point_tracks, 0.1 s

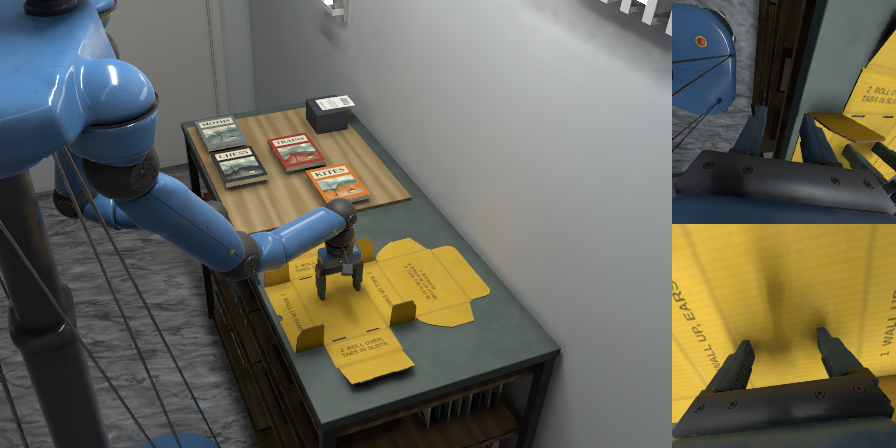R 7 159 1772, -1 81 59, -93 21 -30, 82. L -219 145 1761, 26 71 65, 89 -44 12, 45. Base. Camera 1189, 1 -81 -59
0: (338.6, 249.4, 1.701)
1: (357.2, 283.0, 1.788)
2: (318.5, 293.0, 1.757)
10: (227.3, 248.5, 1.683)
11: (257.0, 276.7, 1.765)
12: (232.8, 288.5, 1.758)
base: (0.000, 0.000, 0.000)

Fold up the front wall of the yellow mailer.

0: (338.3, 252.6, 1.704)
1: (357.0, 286.1, 1.791)
2: (318.0, 296.0, 1.760)
10: (228.4, 248.4, 1.684)
11: (258.0, 276.6, 1.766)
12: (233.8, 288.4, 1.758)
